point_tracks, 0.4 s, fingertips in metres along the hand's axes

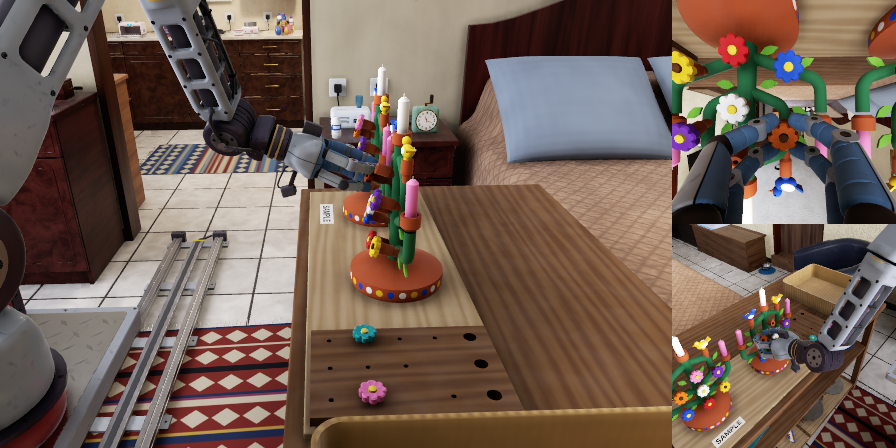R 56 -88 940, 94 31 17, -4 -41 91, 9, tips 19 -13 145, 18 13 145, -18 13 145, -18 -14 145. Base. Camera 512, -1 -91 -42
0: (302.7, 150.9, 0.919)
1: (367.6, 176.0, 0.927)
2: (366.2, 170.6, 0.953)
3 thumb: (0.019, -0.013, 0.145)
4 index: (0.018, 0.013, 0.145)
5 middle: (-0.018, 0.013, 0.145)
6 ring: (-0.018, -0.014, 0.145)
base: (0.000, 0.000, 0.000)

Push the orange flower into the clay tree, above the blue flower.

0: (302.8, 151.2, 0.919)
1: (368.0, 176.8, 0.923)
2: (366.1, 170.0, 0.957)
3 thumb: (0.019, -0.018, 0.145)
4 index: (0.018, 0.017, 0.145)
5 middle: (-0.018, 0.017, 0.146)
6 ring: (-0.018, -0.018, 0.146)
